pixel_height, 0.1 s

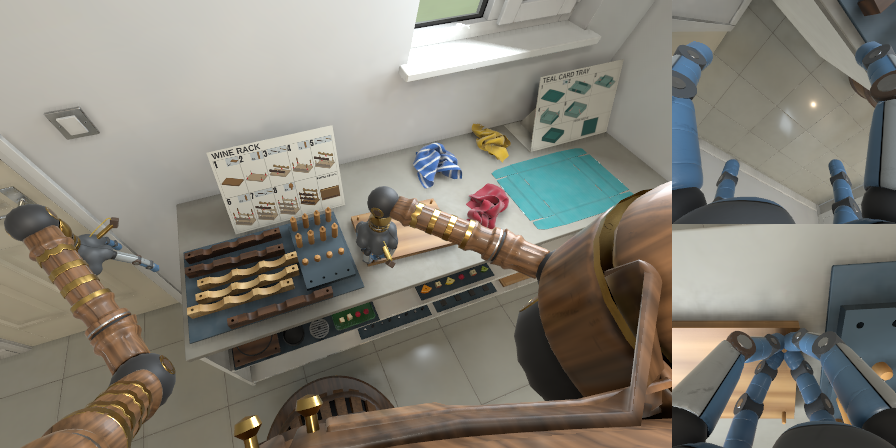R 122 897 478, 0 100 0, -87 0 50, 1, tips 0 -10 179, 11 0 178, 0 11 179, -10 0 179. L -640 816 358, 0 100 0, 95 0 30, 195, tips 0 110 179, 110 0 179, 0 -110 179, -110 0 179. Base. Head -18 56. Camera 941, 0 83 56, 100 0 0

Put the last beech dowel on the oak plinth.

R371254042500500500499t500501499i498500499m500498499r502500499 L113277125500500500500 B500500500
